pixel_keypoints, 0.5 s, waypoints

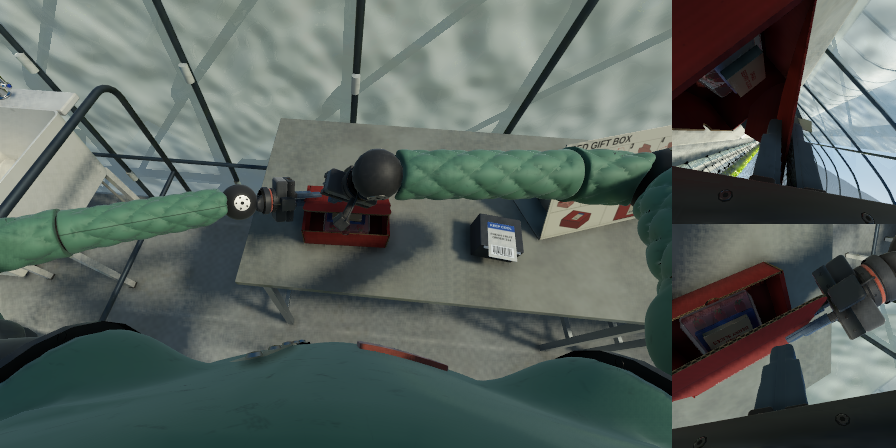R -6 -62 705, -37 11 92, -91 -26 -34, 0. L -55 -73 826, 89 -9 45, 10 -92 -38, 7. Base. Head 3 60. Camera 831, 0 -50 -87

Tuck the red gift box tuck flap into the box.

R508459516 L438463500480454503479464499 E499500
